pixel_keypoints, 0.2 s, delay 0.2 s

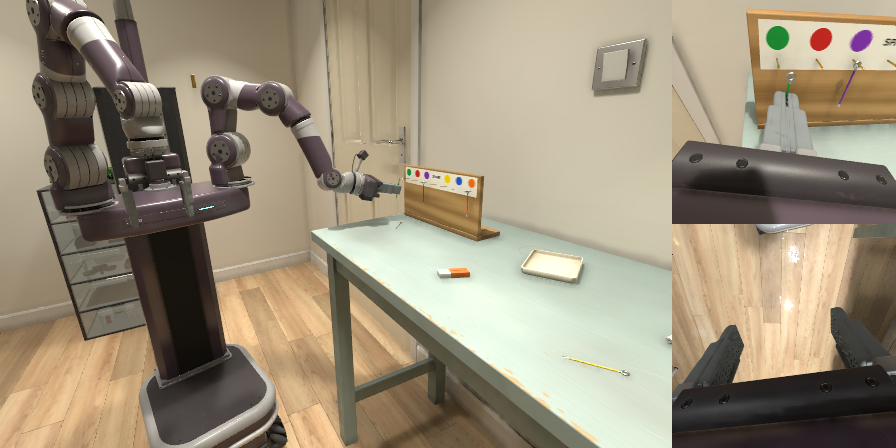R -357 -18 706, 6 95 29, 80 -22 56, 94. L 191 -111 1085, 94 9 33, 27 37 -89, 1. Base. Camera 322, -6 -96 -29

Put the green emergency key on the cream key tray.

R315398500296495500356478500 L520427497555448488554446481 B500500500
